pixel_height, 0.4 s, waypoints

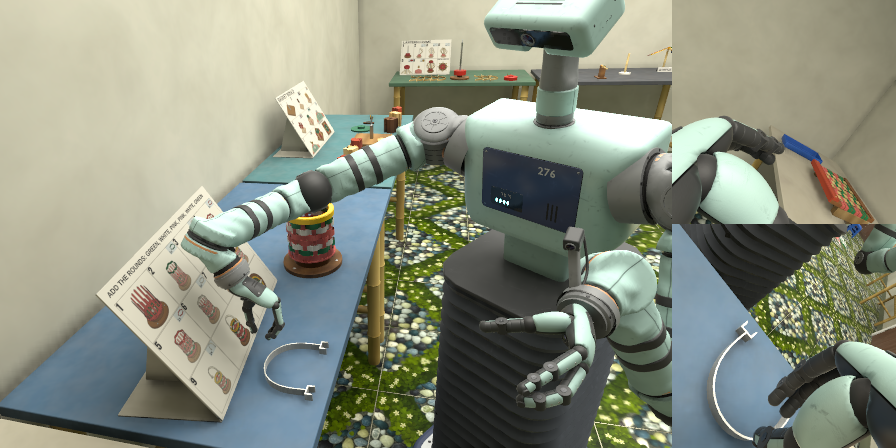R -165 552 653, -13 99 -7, 97 11 -21, 19, tips 13 24 104, 18 55 105, 3 55 105. L 164 347 354, -99 15 -8, -8 3 100, 81, tips 13 10 103, 18 -89 104, 3 -89 105. Base. Camera 641, -2 46 89, 100 5 0

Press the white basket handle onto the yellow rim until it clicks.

R261331086499500501501t500499500i500500500m500500499 L505354294500500500500 B500500500
